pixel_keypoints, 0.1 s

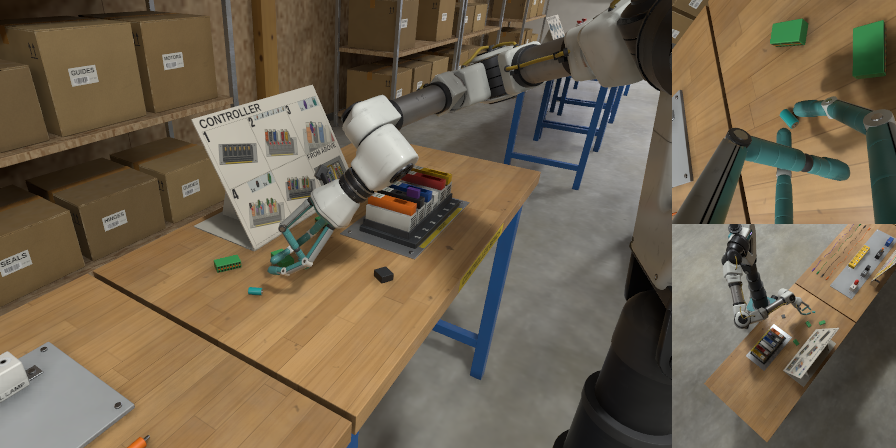R -120 68 868, -71 61 35, 70 63 32, 46, tips 0 53 154, 15 9 200, -15 9 199. Base. Camera 1398, 2 -88 -48

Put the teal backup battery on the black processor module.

R472516492414555498442590497t500500500i500500500m500500500 B500500500
